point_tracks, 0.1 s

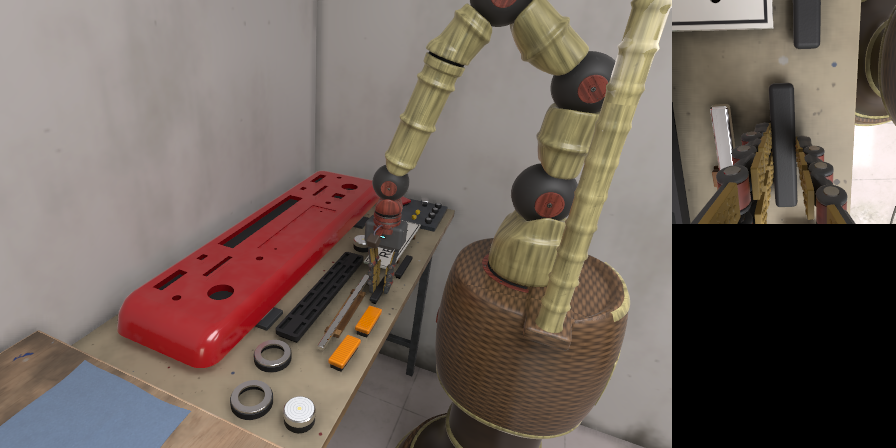R 114 152 1114, -3 89 46, 91 22 -35, 19. Base. Camera 1471, 3 -89 -46
0: (383.8, 242.0, 1.059)
1: (372.6, 281.0, 1.121)
2: (387.1, 285.1, 1.107)
base: (0.000, 0.000, 0.000)

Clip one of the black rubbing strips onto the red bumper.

0: (383.4, 233.8, 1.054)
1: (375.6, 274.4, 1.113)
2: (383.1, 276.5, 1.106)
